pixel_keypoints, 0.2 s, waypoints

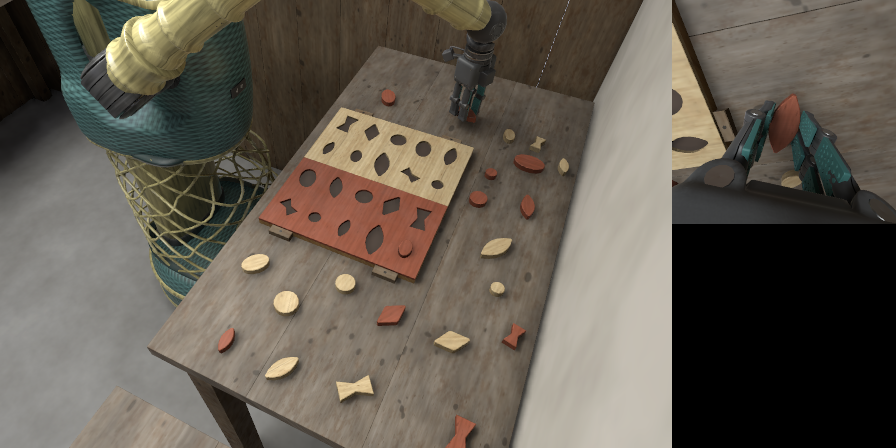R 328 -296 1263, 1 63 78, 79 -48 38, 33. Base. Camera 852, 0 -62 -78

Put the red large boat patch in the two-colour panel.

R623284444611348453617345442 B500500500
